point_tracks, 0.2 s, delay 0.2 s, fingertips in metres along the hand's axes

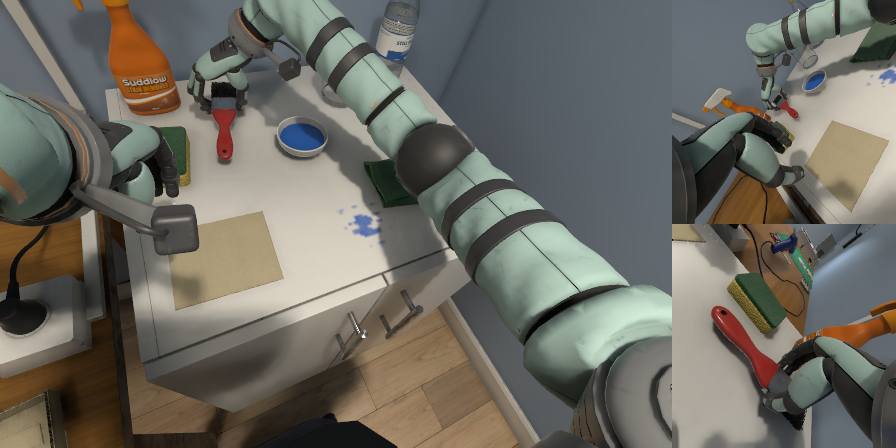R -188 -198 530, -18 42 89, -96 11 -25, 35, tips 13 15 104, 18 63 105, 3 62 105. L -161 -16 292, -14 52 84, 8 86 -51, 30, tips 13 -18 104, 18 -60 106, 3 -61 105. Camera 390, 14 -54 -83
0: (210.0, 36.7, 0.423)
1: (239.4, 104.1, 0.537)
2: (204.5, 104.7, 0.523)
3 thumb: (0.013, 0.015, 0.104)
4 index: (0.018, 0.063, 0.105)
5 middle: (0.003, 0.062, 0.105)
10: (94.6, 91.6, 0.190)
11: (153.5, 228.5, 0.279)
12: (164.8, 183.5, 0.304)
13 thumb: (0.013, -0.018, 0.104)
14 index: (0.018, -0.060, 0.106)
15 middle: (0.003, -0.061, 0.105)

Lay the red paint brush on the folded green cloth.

0: (229.1, 1.4, 0.380)
1: (253.9, 84.4, 0.491)
2: (226.6, 81.0, 0.485)
3 thumb: (0.014, 0.035, 0.099)
4 index: (0.018, 0.050, 0.103)
5 middle: (0.003, 0.054, 0.103)
10: (94.2, 92.1, 0.190)
11: (153.3, 229.3, 0.278)
12: (164.6, 183.9, 0.304)
15 middle: (0.004, -0.062, 0.105)
